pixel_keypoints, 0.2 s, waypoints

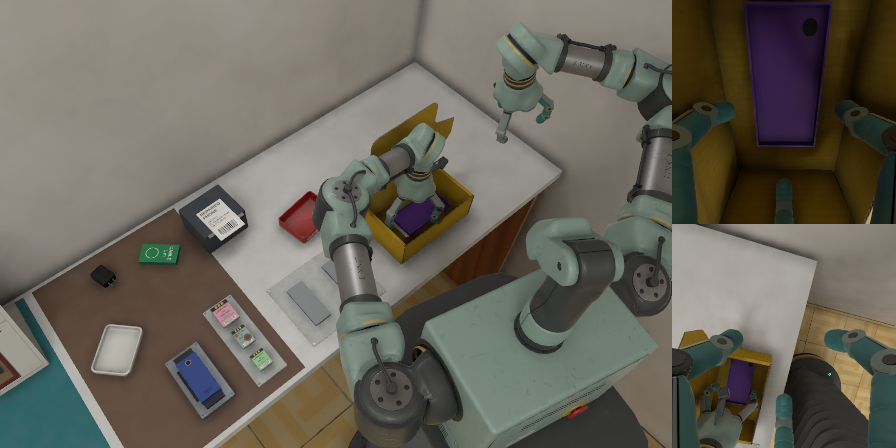R 389 -227 1242, 23 37 90, 42 79 -44, 85, tips 0 -51 147, 43 25 147, -43 25 147. L 180 -32 1401, -1 56 83, 94 29 -18, 106, tips 0 60 147, 51 -29 147, -55 -32 146. Base. Camera 1195, 0 -56 -83

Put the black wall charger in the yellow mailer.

R680294499664317500691371498t500500500i500501500m500501500 L580413461597473463550451463i501500500m502501500 B500500500
